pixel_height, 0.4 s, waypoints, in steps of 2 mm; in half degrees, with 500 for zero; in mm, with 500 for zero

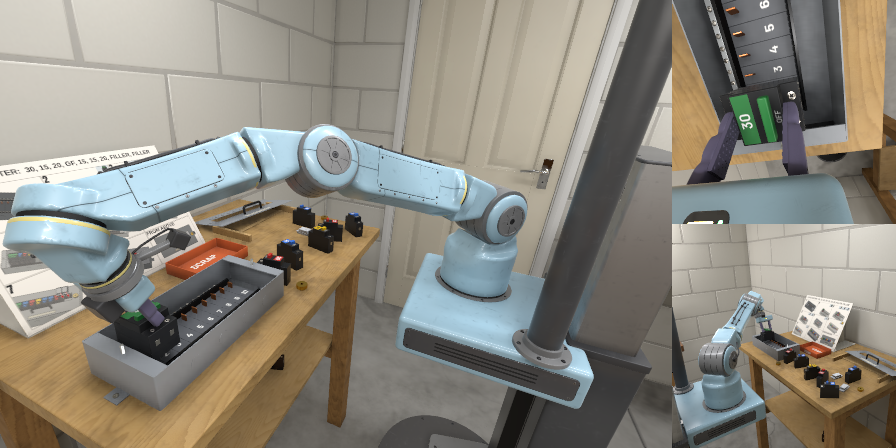R -255 325 404, 17 91 37, 91 0 -40, 43. Camera 1325, 2 37 93, 100 -6 0

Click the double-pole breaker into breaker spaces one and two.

R153326490500500500491
